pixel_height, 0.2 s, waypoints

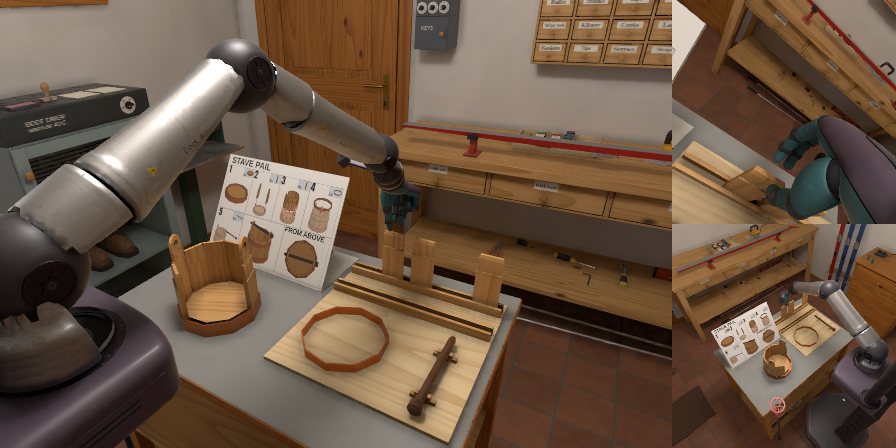R 124 483 946, 0 100 0, 53 0 85, 24, tips 15 27 125, 23 66 126, 7 66 125, -10 41 66, -21 39 60. Base. Camera 669, -2 46 89, 100 3 0

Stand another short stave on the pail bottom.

R394222180501499500500t500500500i500500499m500500500r500500499l501500500 B500500500
